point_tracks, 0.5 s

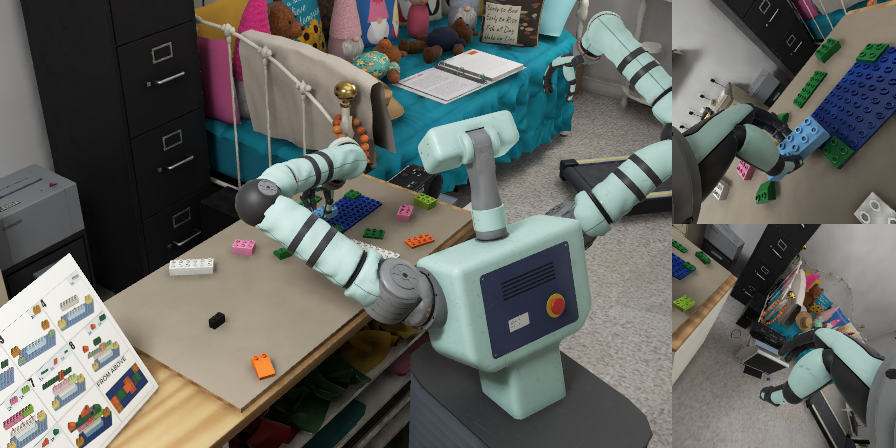R 527 -310 2001, 1 85 53, -54 -44 72, 50, tips 13 8 104, 20 70 105, 5 71 105. L -40 -29 1970, 0 86 51, 74 35 -58, 27, tips 13 -19 104, 20 -59 106, 5 -59 105. Base. Camera 1092, -1 -85 -53
0: (564.8, 43.2, 1.938)
1: (568.8, 97.0, 1.975)
2: (547.3, 87.2, 2.026)
3: (0.013, 0.008, 0.104)
4: (0.020, 0.070, 0.105)
5: (0.005, 0.071, 0.105)
10: (317.2, 164.8, 1.909)
11: (325.1, 214.2, 1.957)
12: (310.5, 207.4, 1.984)
13: (0.013, -0.019, 0.104)
14: (0.020, -0.059, 0.106)
15: (0.005, -0.059, 0.105)
base: (0.000, 0.000, 0.000)

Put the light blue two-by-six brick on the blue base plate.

0: (565.1, 43.2, 1.938)
1: (569.0, 97.0, 1.976)
2: (547.5, 87.3, 2.026)
3: (0.013, 0.008, 0.105)
4: (0.020, 0.070, 0.106)
10: (341.9, 155.0, 1.992)
11: (347.2, 201.3, 2.046)
12: (336.5, 197.3, 2.062)
13: (0.014, -0.031, 0.101)
14: (0.019, -0.052, 0.104)
15: (0.005, -0.053, 0.103)
base: (0.000, 0.000, -0.001)
